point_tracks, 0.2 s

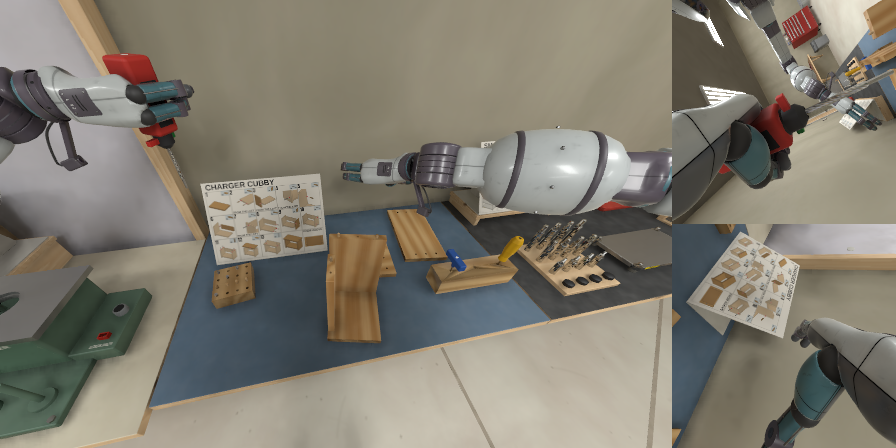R 126 -145 699, 14 -13 98, -98 -15 12, 119, tips 21 -38 137, 30 153 137, 6 154 138. L -260 -230 403, 56 -52 64, -82 -28 50, 0, tips 13 -57 141, 27 -38 131, 8 -44 97. Base. Head -11 41. Camera 1442, 0 -76 -66
0: (377.0, 173.1, 0.581)
1: (397.8, 179.3, 0.691)
2: (353.2, 173.6, 0.707)
3: (0.021, -0.038, 0.137)
4: (0.030, 0.153, 0.137)
5: (0.006, 0.154, 0.138)
10: (109.7, 108.1, 0.326)
11: (187.5, 95.1, 0.408)
12: (193.0, 95.1, 0.398)
13: (0.013, -0.057, 0.141)
14: (0.027, -0.038, 0.131)
15: (0.008, -0.044, 0.097)
base: (0.000, 0.000, 0.000)
head: (-0.192, 0.714)

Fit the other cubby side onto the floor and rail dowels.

0: (380.5, 177.8, 0.587)
1: (397.2, 182.5, 0.703)
2: (352.8, 182.7, 0.711)
3: (0.022, -0.033, 0.141)
4: (0.030, 0.148, 0.142)
5: (0.006, 0.148, 0.143)
10: (108.8, 107.2, 0.325)
11: (187.1, 94.9, 0.407)
12: (192.7, 94.9, 0.398)
13: (0.017, -0.075, 0.133)
14: (0.027, -0.035, 0.128)
15: (0.009, -0.039, 0.093)
